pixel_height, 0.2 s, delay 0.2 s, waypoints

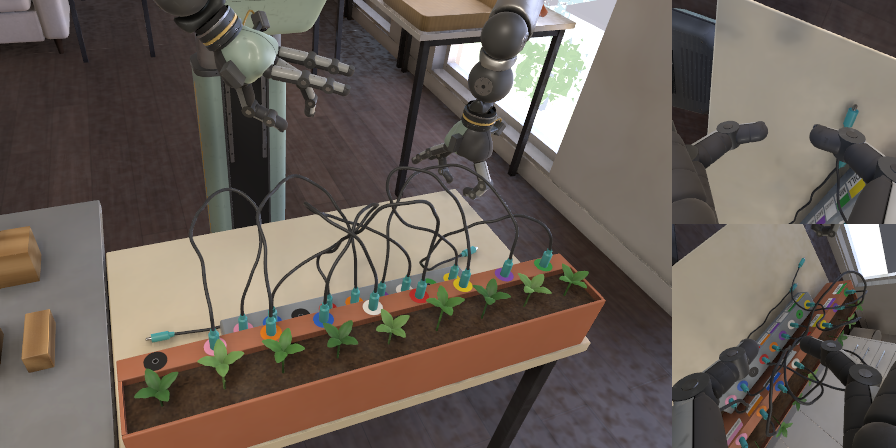R -37 391 720, 63 77 6, 76 -60 -23, 37, tips 0 -32 145, 23 103 129, 0 22 147, -23 103 129. L 285 622 875, -5 100 0, 57 3 -82, 33, tips 0 30 128, 23 -101 130, 0 -21 131, -23 -102 129. Base. Camera 711, 4 64 77, 100 -7 0

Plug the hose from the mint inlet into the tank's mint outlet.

R300109323505505498489t500508497i500498502m500488496r500498503 L453196071501502495493t500493501i500499499m500501500 B500500500
